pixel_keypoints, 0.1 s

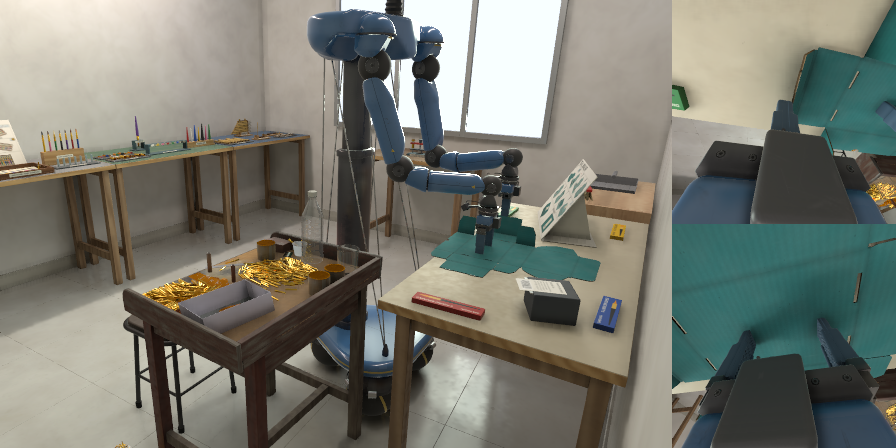R 536 81 1689, -1 95 30, -56 24 -79, 90. L 679 -44 1875, -3 96 29, -55 23 -80, 0. Base. Camera 596, 2 -95 -30

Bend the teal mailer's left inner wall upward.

R648488501650529504640543499 L674441524668484510669485515
